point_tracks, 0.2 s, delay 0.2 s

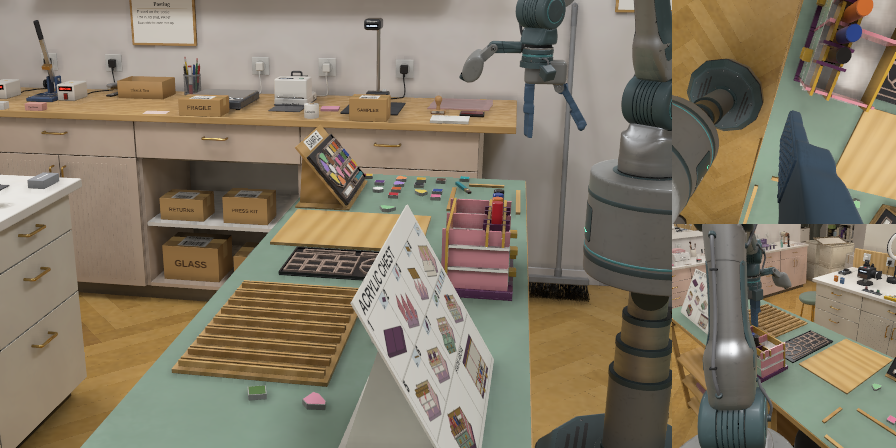R 414 -195 1852, 0 96 29, -98 -6 19, 90. Base. Camera 1522, -1 -95 -30
0: (535.4, 72.8, 1.818)
1: (558.5, 131.2, 1.842)
2: (505.1, 129.3, 1.862)
base: (0.000, 0.000, 0.000)

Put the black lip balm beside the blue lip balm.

done
